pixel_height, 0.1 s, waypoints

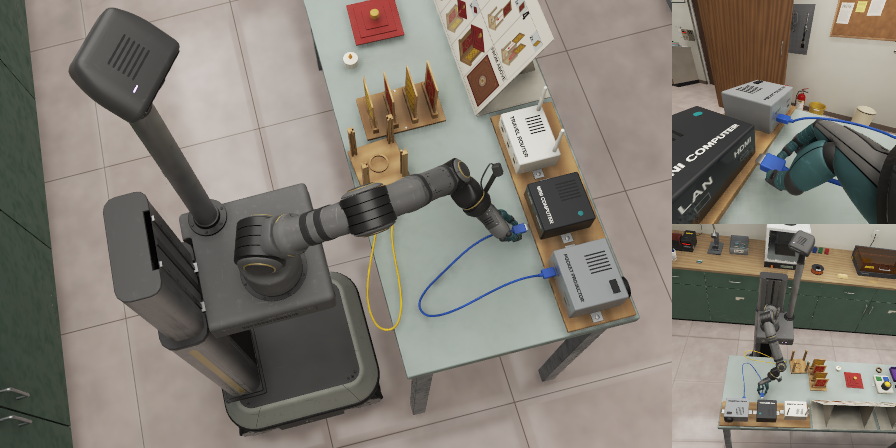R 276 1658 615, 60 79 15, 25 0 -97, 8, tips 13 25 104, 13 54 105, 6 38 53. Base. Camera 1705, -7 93 36, 100 8 0

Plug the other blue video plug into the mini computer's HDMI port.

R520227045500501505492t501507498i501493498m500500500 B500501500
